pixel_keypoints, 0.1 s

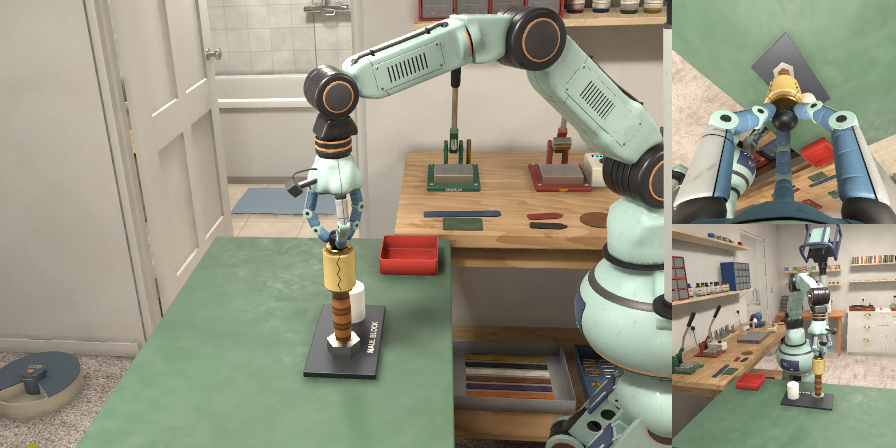R 4 20 1246, 5 91 42, -22 -40 89, 23, tips 0 -19 146, 17 11 146, -17 9 146. Base. Camera 765, -5 -91 -41

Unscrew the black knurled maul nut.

R498418500507520508495512493t500513494i485489492m516492492 B500500500
